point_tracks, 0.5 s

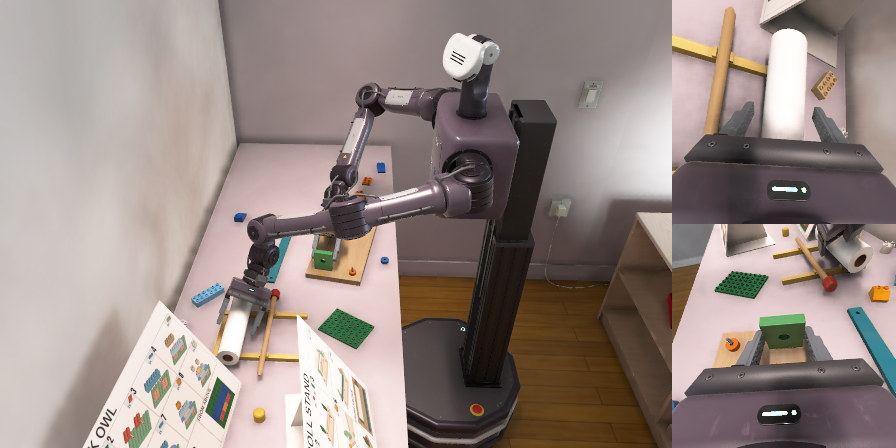R -36 99 1729, -19 91 -38, -98 -12 18, 56. L -271 276 1518, -36 93 -4, -91 -36 -21, 85. Base. Camera 1177, -1 -80 -60
0: (330.8, 219.9, 1.774)
1: (335.4, 256.4, 1.722)
2: (311.6, 253.1, 1.735)
10: (251.7, 283.1, 1.523)
11: (217.3, 318.1, 1.507)
12: (253.7, 330.4, 1.529)
base: (0.000, 0.000, 0.000)

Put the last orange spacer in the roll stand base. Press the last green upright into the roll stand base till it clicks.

0: (330.8, 217.9, 1.767)
1: (334.1, 254.6, 1.718)
2: (313.3, 251.7, 1.730)
10: (252.2, 282.7, 1.522)
11: (217.7, 317.7, 1.506)
12: (254.1, 330.1, 1.528)
